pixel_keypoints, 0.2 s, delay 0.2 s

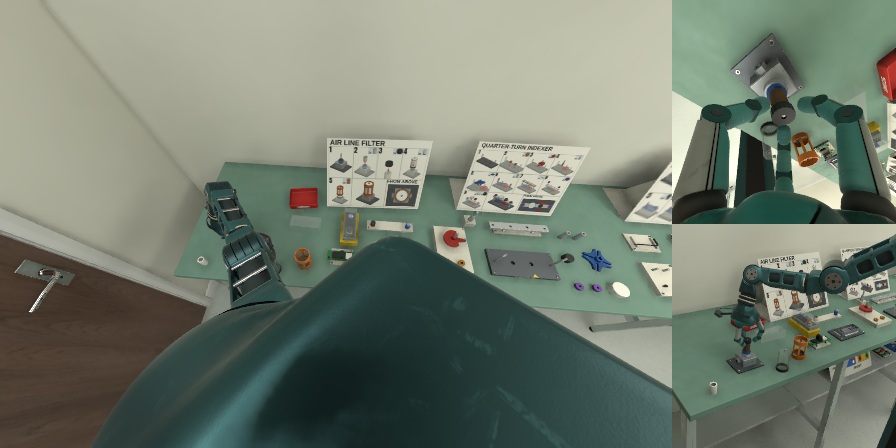R -345 37 849, 23 41 88, 91 -42 -4, 38, tips 0 -28 153, 24 14 152, -23 13 153. Base. Camera 1718, 0 -50 -87

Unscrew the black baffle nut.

R391483518403509518415518483t500500500i500499500m501500500
